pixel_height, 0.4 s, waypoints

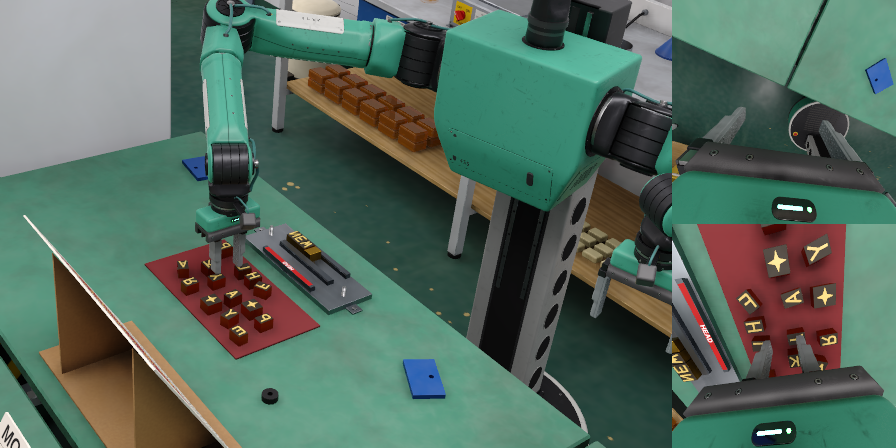R -112 1001 1474, 1 100 0, -80 1 -61, 36. L 521 822 1125, 0 100 0, -78 0 62, 110. Base. Camera 1055, 5 52 85, 100 -9 0

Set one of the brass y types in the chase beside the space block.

R216267046499499501500 L634325233 B501500500
